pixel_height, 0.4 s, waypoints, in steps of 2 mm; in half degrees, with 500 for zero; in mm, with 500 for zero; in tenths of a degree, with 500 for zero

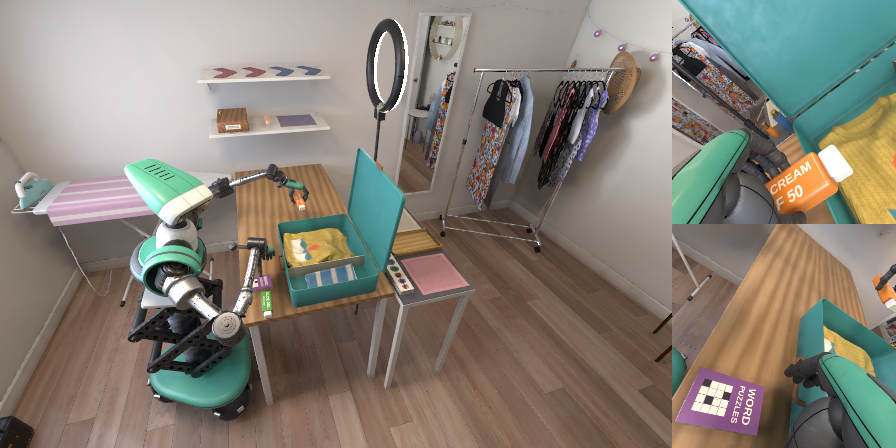R -309 973 1038, 1 100 -7, -3 7 100, 96, tips 15 -12 123, 21 106 124, 4 106 126, -12 107 122, -28 104 102. L -178 879 1455, 14 99 4, -95 15 -27, 39, tips 15 -17 125, 21 -71 126, 4 -71 125, -12 -72 122, -27 -88 110. Base. Camera 1895, 1 58 82, 100 -2 0

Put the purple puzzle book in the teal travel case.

R255271432508466502500t500500501i500500500m500500500r500500500l499500500 L299199508500500500485t501485497i500508498m500503499r500501500l500499500 B500500500
